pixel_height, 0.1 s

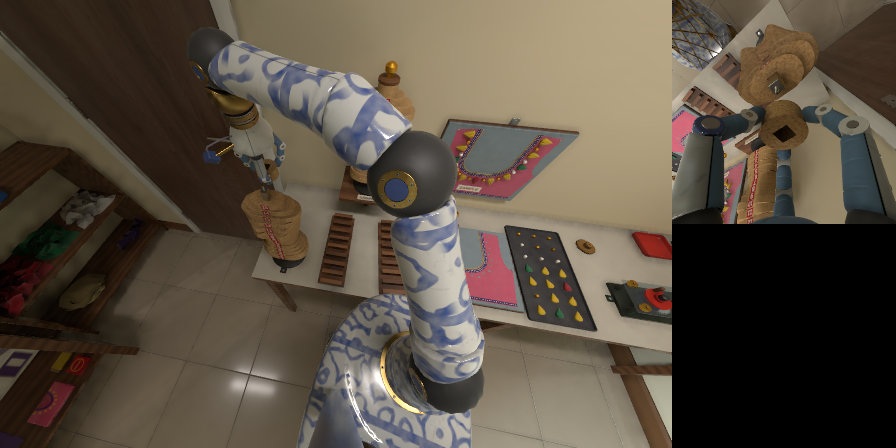R -172 398 413, 1 99 14, -24 -14 96, 46, tips 0 -32 146, 27 15 146, -26 15 146. Base. Camera 831, 0 84 53, 100 0 0

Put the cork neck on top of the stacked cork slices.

R265170431500500500485t500517494i479488490m521488490 B500500500
